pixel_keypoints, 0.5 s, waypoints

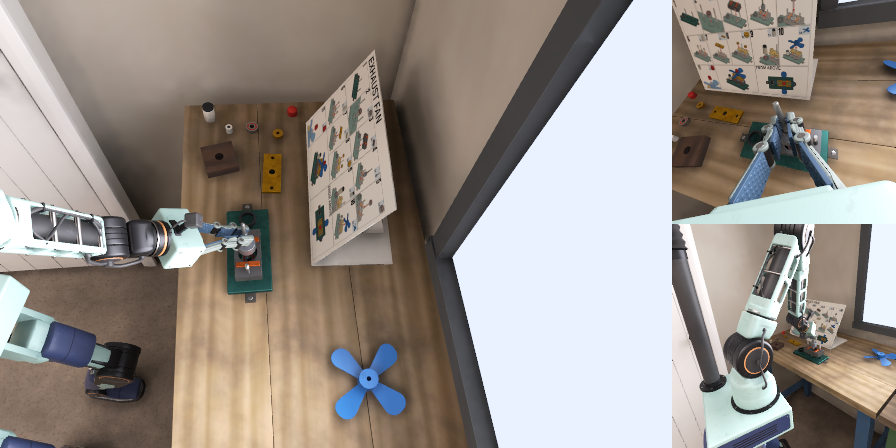R -195 25 1011, 63 0 78, 48 79 -38, 11. Base. Camera 1058, 8 -47 -88

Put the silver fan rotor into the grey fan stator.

R356522512403515509408526512
